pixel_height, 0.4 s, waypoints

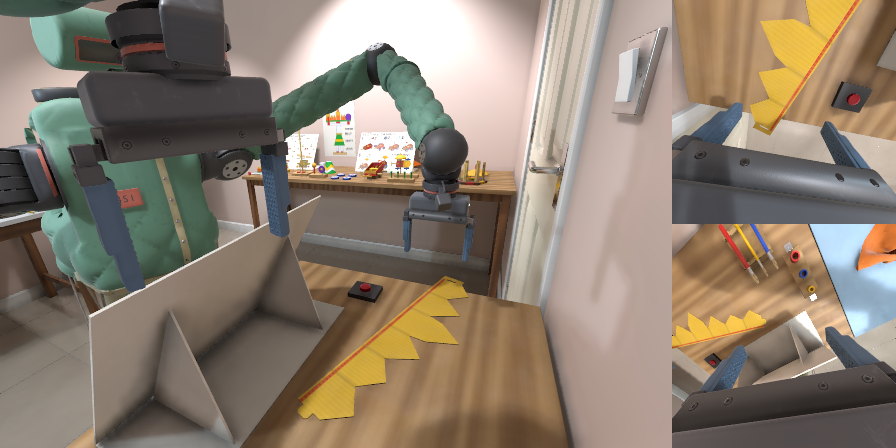R -103 94 224, 0 100 0, -72 0 -70, 110. L 199 291 592, -1 100 0, -89 -1 45, 110. Base. Camera 423, -2 35 94, 100 6 0

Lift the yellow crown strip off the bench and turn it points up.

R215241330500500500500 L439287052499537499500
